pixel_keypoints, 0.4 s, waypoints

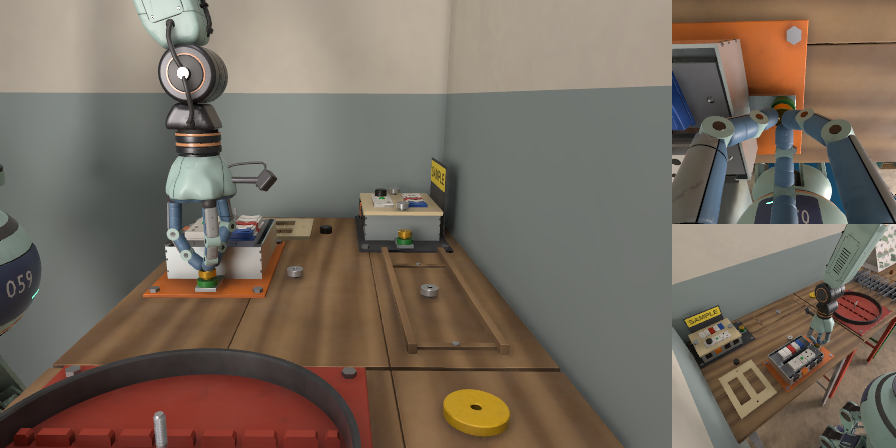R -184 51 716, -1 97 25, -53 21 -83, 4, tips 0 -15 146, 7 2 146, -7 4 146. Base. Camera 271, 0 -97 -24

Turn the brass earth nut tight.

R365433503377558493363559513t500506500i498506502m502498501 B500500501
